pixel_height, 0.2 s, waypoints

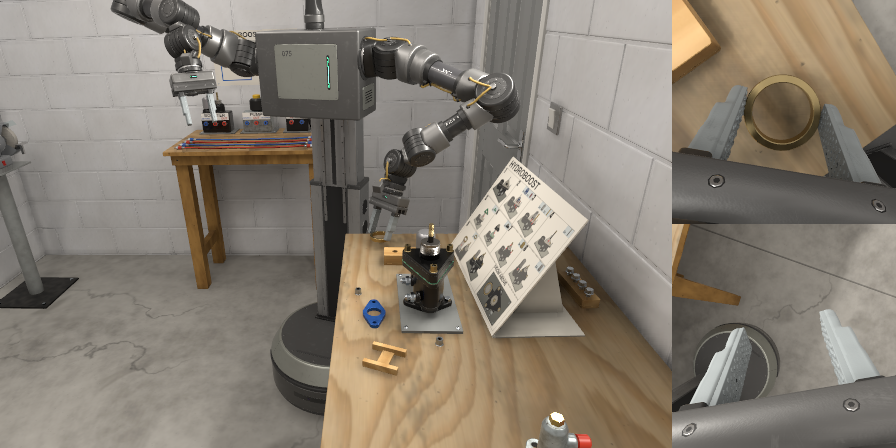R -367 245 1262, 20 90 -38, -88 0 -47, 56. L 108 589 1245, -30 93 -23, -61 0 79, 57. Base. Camera 630, -1 41 91, 100 3 0

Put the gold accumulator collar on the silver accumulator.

R201118384 L382222082500489500490 B500500500
